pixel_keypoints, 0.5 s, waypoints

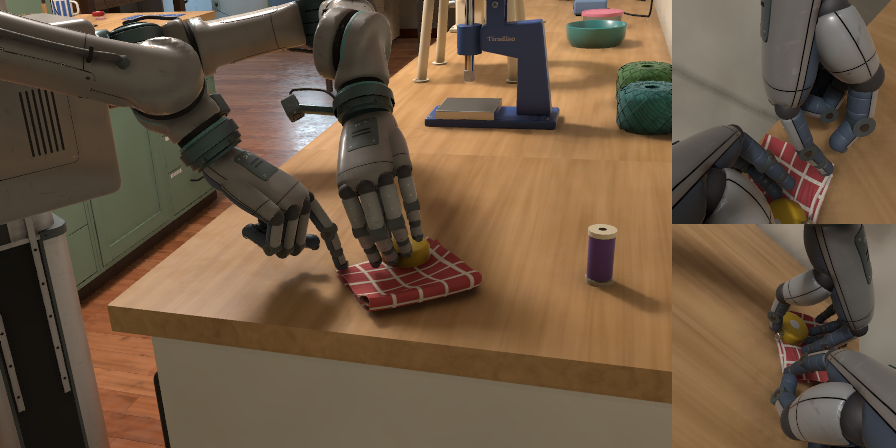R -58 43 823, 3 91 42, 95 10 -29, 0, tips 33 78 95, 29 110 115, 5 29 74, -8 26 68, -19 28 65. L 48 21 811, 31 90 32, 15 -38 91, 37, tips 15 -18 122, 21 -69 123, 4 -71 124, -13 -70 120, -28 -67 108. Camera 354, -6 -93 -37

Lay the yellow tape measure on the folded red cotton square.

R438400500437556501454559501t500500500i500502500m500500500r499500500l501500500 L510371500546512502541548497t500503500i500497500m500497500r500497500l500497500
